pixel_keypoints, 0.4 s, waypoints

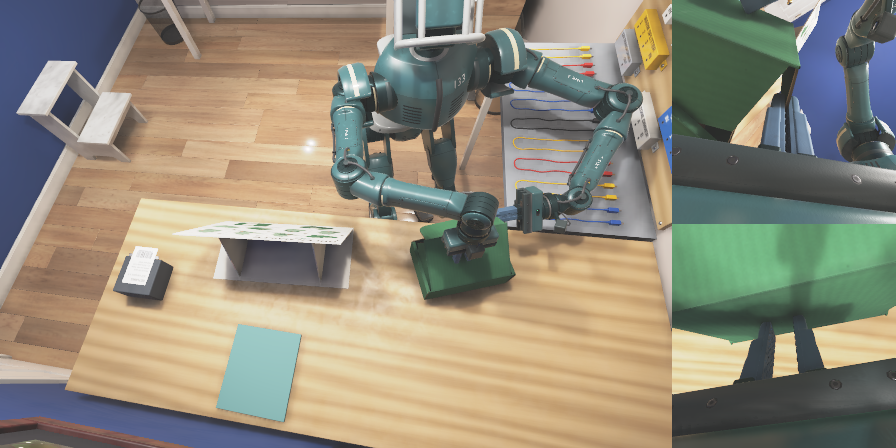R 316 82 896, 13 52 84, 98 -22 -2, 20. L 405 -18 937, -98 19 10, -21 -89 -39, 2. Base. Camera 1035, -11 -40 -91

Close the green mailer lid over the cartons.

R633512501617550501632545501 L700474498653476492653496503 B500500500
